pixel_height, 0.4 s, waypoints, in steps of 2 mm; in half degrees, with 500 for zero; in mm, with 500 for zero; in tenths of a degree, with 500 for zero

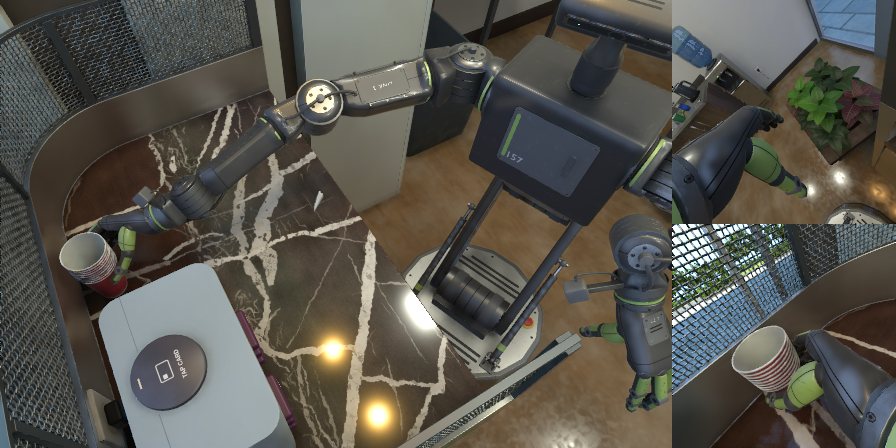R -448 798 428, -43 50 -75, -86 0 50, 64, tips 16 7 125, 21 87 125, 4 86 125, -12 82 122, -28 84 109. L 415 738 222, 0 100 2, -36 -2 93, 96, tips 15 13 123, 21 -106 124, 4 -106 125, -12 -107 121, -28 -104 102. Base. Camera 1822, -1 84 55, 100 1 0

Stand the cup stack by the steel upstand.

R100267511500499500514t499488499i500511500m500511500r500514500l500510498 L609366542t500501500i500500500m500500500r500500500l500500500 B500500500
